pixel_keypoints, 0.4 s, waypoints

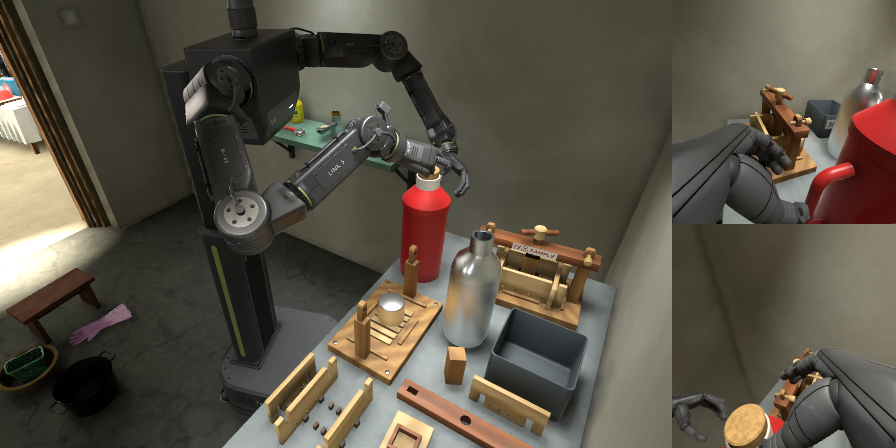R 209 -142 909, 33 17 93, 91 19 -36, 78, tips 13 -7 104, 19 82 107, 6 86 105, -8 34 55, -18 33 50. L 325 -100 1141, -41 91 -11, -80 -30 51, 39, tips 12 -14 105, 18 -65 105, 4 -65 105, -10 -65 102, -23 -67 92. Base. Camera 769, -5 -83 -56

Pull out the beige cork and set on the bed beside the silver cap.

R583380510567403510612411509t500499500i500504499m500500500r500500500l500500500 L626393500t500500500i500500500m500500500r500500500l501500500 B500500500
